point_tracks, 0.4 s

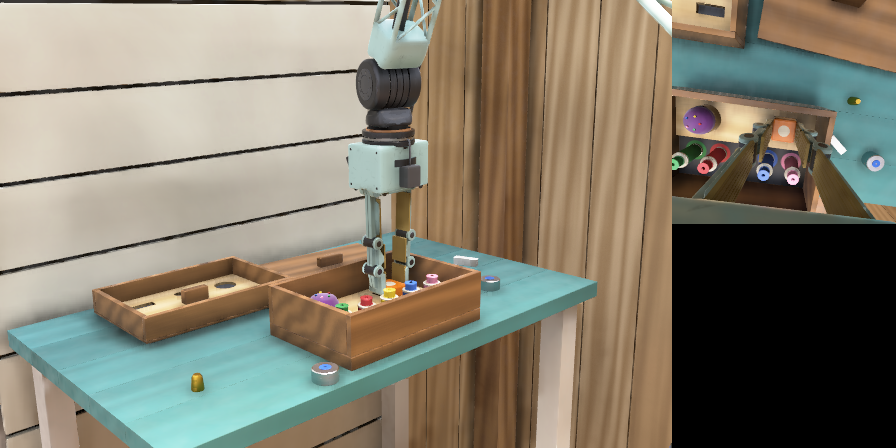R 94 93 1368, 2 97 24, 75 -18 64, 43. Base. Camera 484, -2 -97 -24
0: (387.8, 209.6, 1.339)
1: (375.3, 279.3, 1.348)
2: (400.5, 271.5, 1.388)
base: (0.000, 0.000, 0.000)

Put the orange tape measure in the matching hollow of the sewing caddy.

0: (387.8, 211.4, 1.339)
1: (377.3, 280.5, 1.351)
2: (398.6, 273.7, 1.386)
